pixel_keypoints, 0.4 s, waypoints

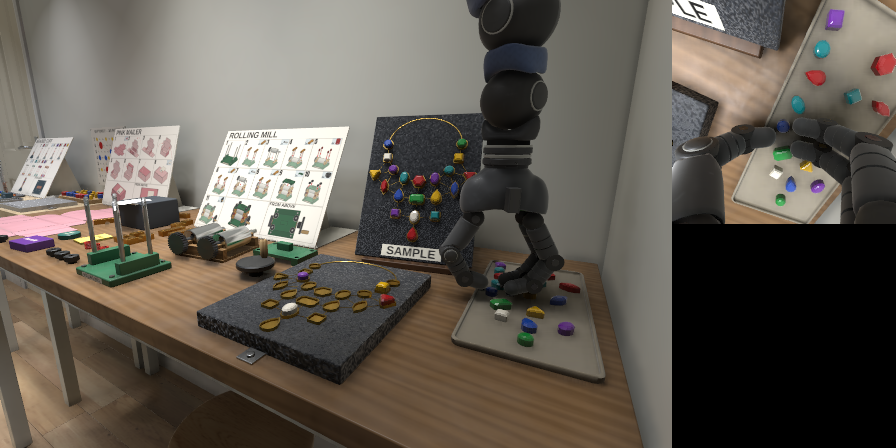R 232 94 515, 1 97 22, 99 2 -16, 18, tips 0 -21 159, 15 19 160, -15 19 160. Base. Camera 228, -1 -97 -23

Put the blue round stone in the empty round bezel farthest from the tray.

R663482503644601503668602504t500499500i500500500m500500500
